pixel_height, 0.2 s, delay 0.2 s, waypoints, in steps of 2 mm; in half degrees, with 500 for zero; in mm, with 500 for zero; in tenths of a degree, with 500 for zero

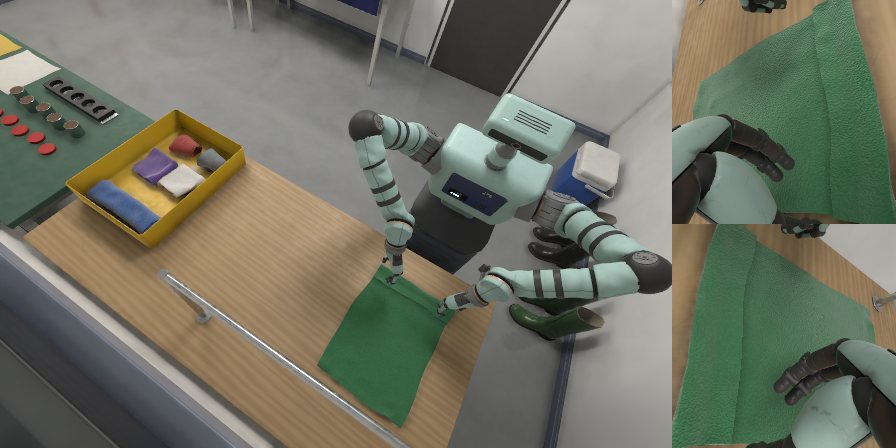R 263 934 405, -19 96 19, 29 24 -92, 44, tips 13 11 105, 18 68 105, 3 67 105. L 460 935 277, 25 96 -9, 96 -24 11, 43, tips 13 -11 105, 18 -67 105, 3 -67 106. Base. Camera 1832, 8 85 52, 100 -10 0

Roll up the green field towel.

R388269446492520498501t500499500i500500500m500500500 L450307446498480508499t500500500i500501500m500500500 B499500500
